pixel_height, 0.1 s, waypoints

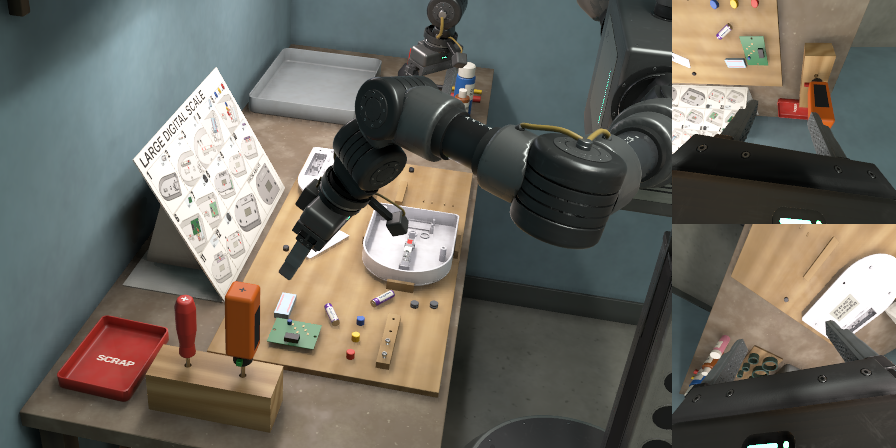R 232 737 1702, -9 99 11, -79 0 -61, 110. L -14 681 995, -39 90 19, -44 0 -90, 70. Base. Camera 936, 3 53 85, 100 -5 0

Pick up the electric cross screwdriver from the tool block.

R425095199 L280263272502476507500 B500500501
